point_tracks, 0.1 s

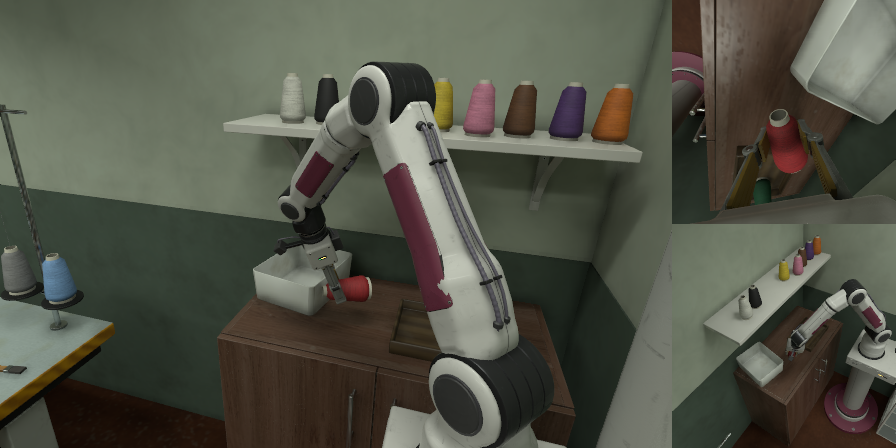R 3 161 1004, 28 76 58, -21 -54 81, 45. Camera 1424, 3 -93 -36
0: (321.5, 253.0, 0.934)
1: (338.9, 296.9, 0.978)
2: (333.4, 279.2, 1.031)

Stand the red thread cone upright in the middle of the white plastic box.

0: (323.9, 239.9, 0.939)
1: (334.6, 282.1, 0.996)
2: (332.3, 265.6, 1.038)
